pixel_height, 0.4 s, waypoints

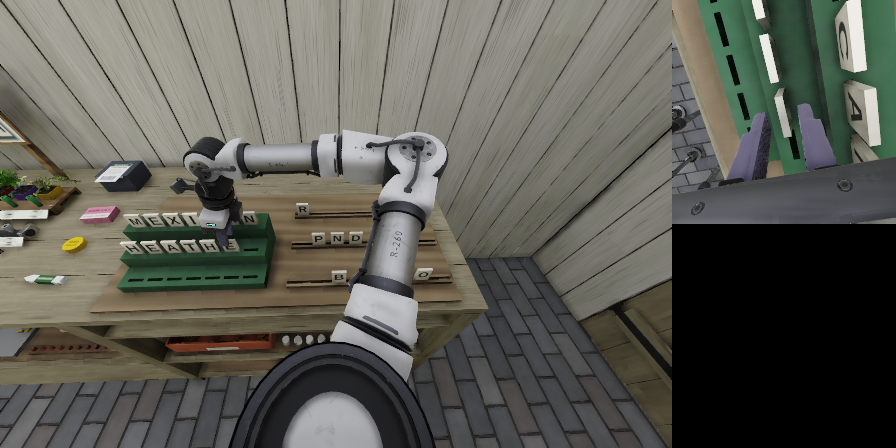R -278 456 373, -20 98 -1, -4 0 100, 26. Base. Camera 597, 0 74 67, 100 0 0

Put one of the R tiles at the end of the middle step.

R256217177500500500500 B500500500
